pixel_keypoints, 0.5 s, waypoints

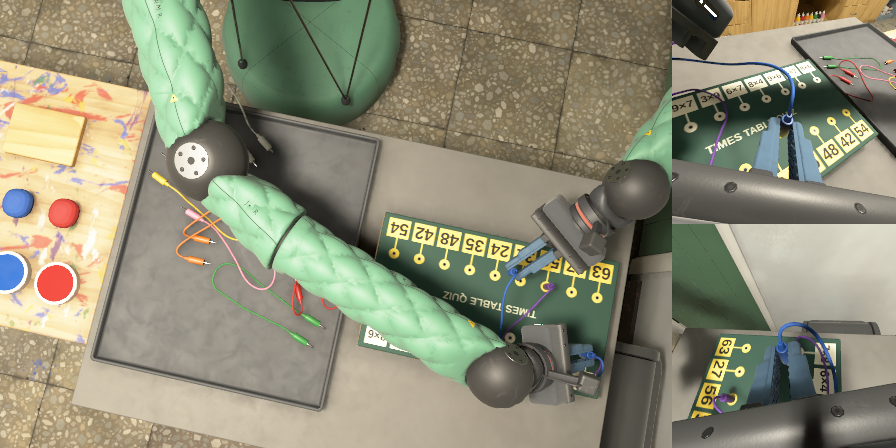R 382 203 962, 79 1 62, 8 99 -12, 11. L 287 69 985, -66 57 49, -61 -79 10, 11. Base. Camera 1137, 0 -13 -99

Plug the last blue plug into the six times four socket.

R678702579727680563729699564 L728505565665560560672573561 B500500500
